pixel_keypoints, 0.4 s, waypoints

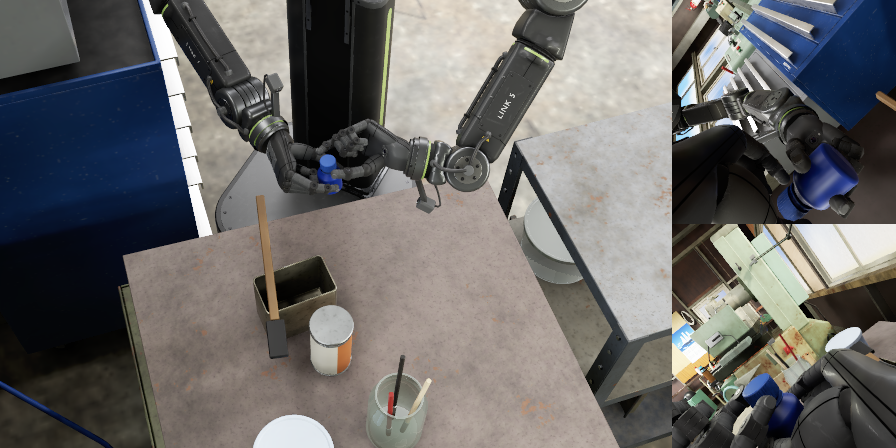R -2 -68 1310, 95 30 0, -25 80 -55, 13, tips 12 21 104, 13 55 105, 5 39 51, -9 37 47, -19 35 42. L -8 -93 1288, -87 32 -37, 47 75 -47, 21, tips 13 -16 104, 13 -62 105, 5 -36 63, -9 -34 56, -18 -33 50. Camera 1349, 1 -56 -83

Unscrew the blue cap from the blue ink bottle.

R418407486497419497496435502t501521493i503482493m500499501r500500500l500500500 L562377491496421496485388499t501500500i500499500m500500500r500500500l500500500
